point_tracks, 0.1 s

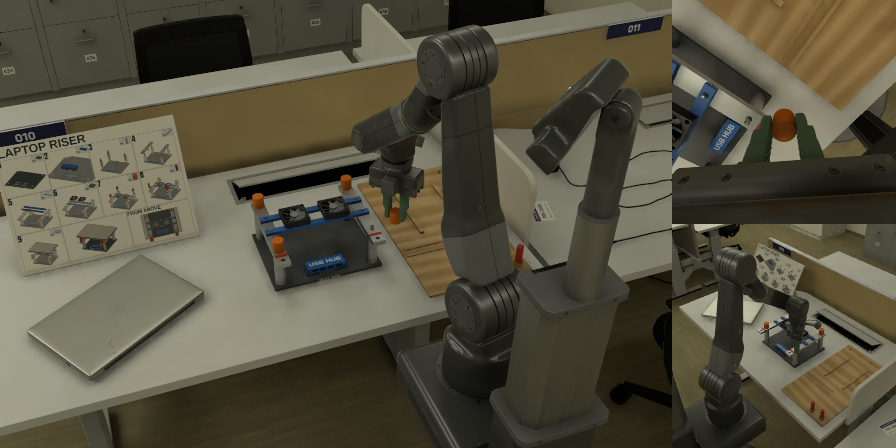R 132 -24 1763, 3 79 61, 87 28 -40, 25. Base. Camera 1213, -2 -79 -61
0: (395.7, 167.2, 1.690)
1: (385.6, 209.5, 1.772)
2: (403.9, 215.1, 1.754)
base: (0.000, 0.000, 0.000)

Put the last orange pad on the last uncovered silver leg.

0: (375.4, 167.4, 1.705)
1: (367.8, 209.9, 1.785)
2: (381.8, 214.3, 1.771)
